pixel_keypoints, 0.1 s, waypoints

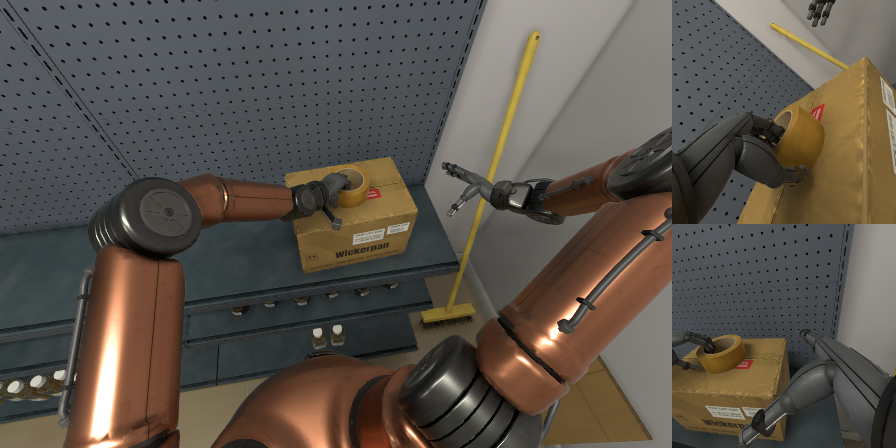R 262 -75 737, -81 31 49, 3 -82 57, 81, tips 15 -25 96, 22 121 81, 3 128 86, -15 122 82. L 14 -74 816, 20 29 94, -49 86 -16, 40, tips 13 -13 104, 17 -65 105, 3 -66 105, -10 -66 102. Camera 875, 0 -59 -81

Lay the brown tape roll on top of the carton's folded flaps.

R658425501609477500602430500t500498499i500500500m500500501r500500500 L495428493498473493509441495t500501500i500499500m500500500r500500500
